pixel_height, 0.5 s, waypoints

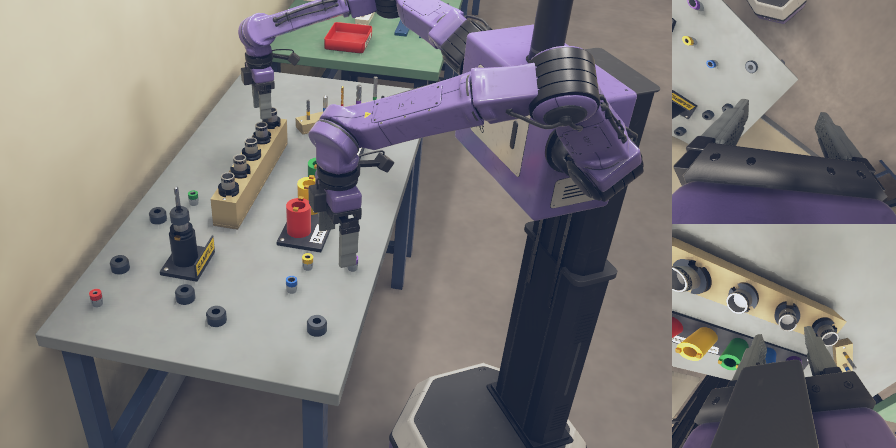R -178 948 1773, 1 100 -1, -34 1 94, 56. L 13 804 1033, 0 100 0, 33 0 -94, 94. Base. Camera 1125, 1 60 80, 100 -1 0

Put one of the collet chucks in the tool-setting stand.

R260111161500500502500 L336241321 B500500500
